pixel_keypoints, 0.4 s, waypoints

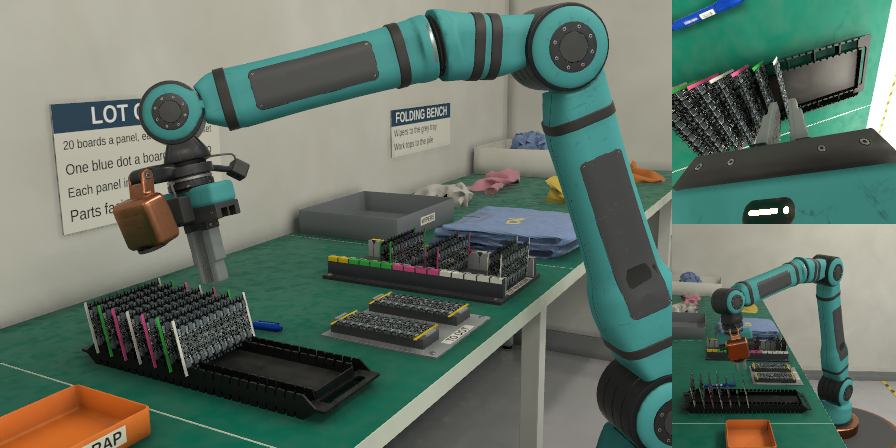R -169 68 1049, 23 97 8, 81 -15 -56, 14. Camera 407, -3 -98 -20

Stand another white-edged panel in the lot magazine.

R346460487360589487377585486
